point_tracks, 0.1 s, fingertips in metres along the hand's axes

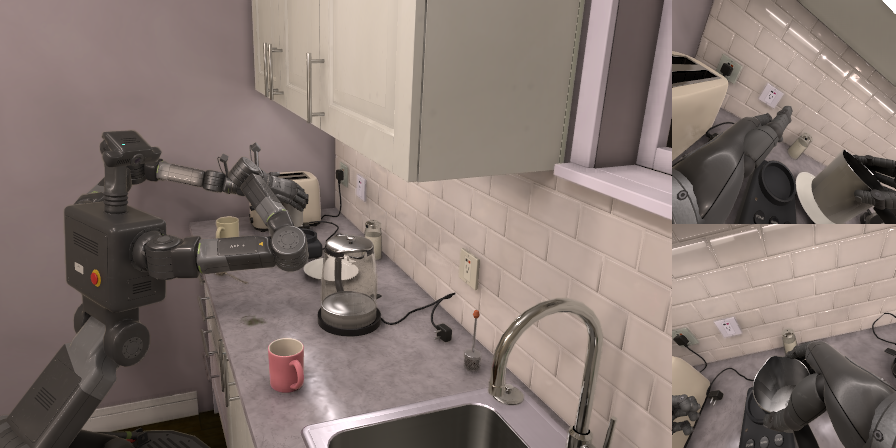R -151 -81 1932, 7 40 91, 100 3 -9, 80, tips 14 0 124, 21 95 126, 4 95 125, -13 93 122, -28 93 108. L -217 -98 2065, 68 50 -54, -72 32 -62, 0, tips 64 -95 80, 23 -80 105, 5 -84 111, -13 -78 105, -32 -68 91. Base. Camera 800, 0 -94 -33
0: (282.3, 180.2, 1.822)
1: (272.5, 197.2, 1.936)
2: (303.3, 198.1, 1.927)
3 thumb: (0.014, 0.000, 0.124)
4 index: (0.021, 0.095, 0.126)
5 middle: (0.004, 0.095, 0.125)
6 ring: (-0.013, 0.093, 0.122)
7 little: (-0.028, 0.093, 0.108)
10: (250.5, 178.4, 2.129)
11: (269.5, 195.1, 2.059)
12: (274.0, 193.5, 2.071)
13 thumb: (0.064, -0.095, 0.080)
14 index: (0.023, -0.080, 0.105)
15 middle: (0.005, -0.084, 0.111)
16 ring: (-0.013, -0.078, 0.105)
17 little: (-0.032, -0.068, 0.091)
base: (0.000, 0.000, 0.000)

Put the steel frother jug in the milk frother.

0: (287.5, 181.2, 1.876)
1: (281.4, 197.7, 1.991)
2: (306.7, 198.8, 1.979)
3 thumb: (0.015, 0.039, 0.120)
4 index: (0.020, 0.076, 0.127)
5 middle: (0.004, 0.083, 0.125)
6 ring: (-0.012, 0.085, 0.121)
10: (250.5, 178.4, 2.130)
11: (269.5, 195.1, 2.059)
12: (274.0, 193.5, 2.072)
14 index: (0.024, -0.080, 0.105)
15 middle: (0.005, -0.085, 0.111)
16 ring: (-0.013, -0.079, 0.105)
17 little: (-0.031, -0.068, 0.091)
